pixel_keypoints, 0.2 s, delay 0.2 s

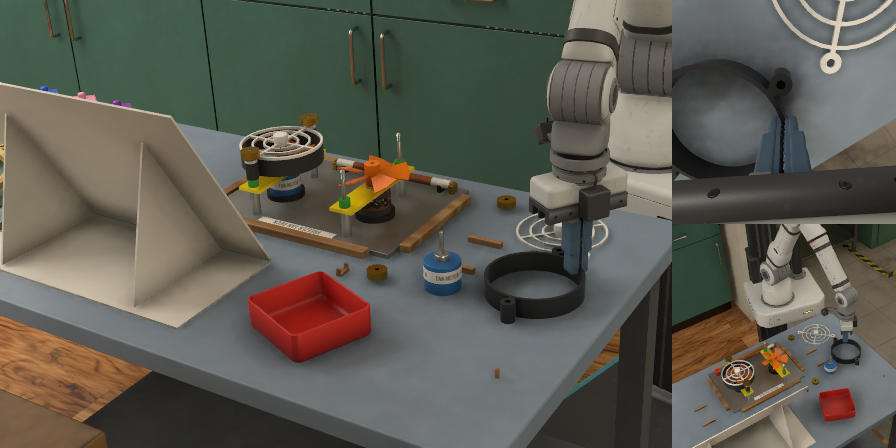R 300 47 1373, 6 90 44, 93 -22 31, 2. Base. Camera 699, -7 -89 -44

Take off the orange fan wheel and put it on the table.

R740425501725561500748551502 B500500500
